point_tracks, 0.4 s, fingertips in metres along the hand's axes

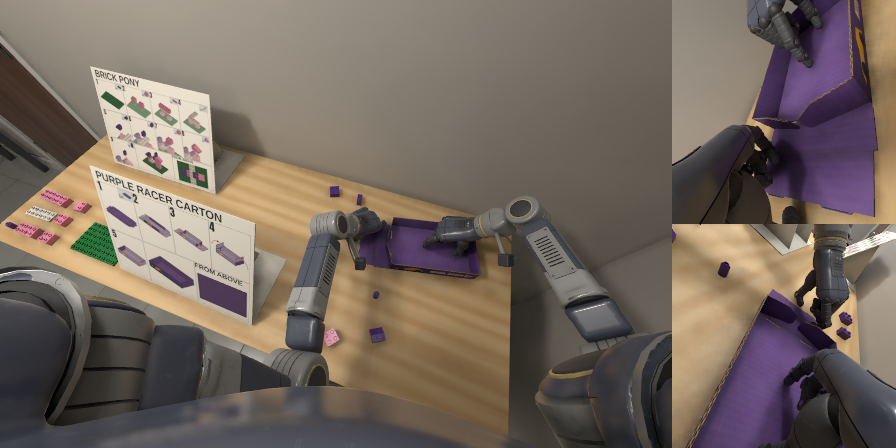R 301 72 754, 0 51 86, -96 -24 14, 47, tips 15 5 125, 15 90 126, 6 44 68, -9 40 60, -21 39 54. L 87 33 796, -3 31 95, -88 44 -17, 32, tips 15 -15 107, 16 -79 108, 6 -44 75, -10 -40 66, -22 -39 59. Base. Camera 1478, 0 -52 -86
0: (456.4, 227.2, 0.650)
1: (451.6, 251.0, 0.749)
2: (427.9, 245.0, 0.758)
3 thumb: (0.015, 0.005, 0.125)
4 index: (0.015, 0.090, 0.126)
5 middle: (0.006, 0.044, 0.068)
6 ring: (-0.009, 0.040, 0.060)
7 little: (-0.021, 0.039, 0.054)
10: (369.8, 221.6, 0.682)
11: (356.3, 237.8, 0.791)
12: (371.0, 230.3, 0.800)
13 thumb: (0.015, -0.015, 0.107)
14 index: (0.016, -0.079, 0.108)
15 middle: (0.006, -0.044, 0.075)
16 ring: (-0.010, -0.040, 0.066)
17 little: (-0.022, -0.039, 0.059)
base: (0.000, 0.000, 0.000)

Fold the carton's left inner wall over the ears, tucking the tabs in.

0: (454.7, 230.8, 0.664)
1: (450.3, 254.0, 0.762)
2: (427.2, 248.2, 0.771)
4 index: (0.015, 0.089, 0.126)
5 middle: (0.006, 0.044, 0.067)
6 ring: (-0.010, 0.041, 0.059)
7 little: (-0.021, 0.040, 0.054)
10: (374.7, 220.6, 0.677)
11: (360.4, 237.1, 0.787)
12: (375.1, 229.6, 0.796)
13 thumb: (0.016, -0.014, 0.108)
14 index: (0.015, -0.079, 0.108)
15 middle: (0.006, -0.044, 0.074)
16 ring: (-0.010, -0.041, 0.066)
17 little: (-0.021, -0.039, 0.058)
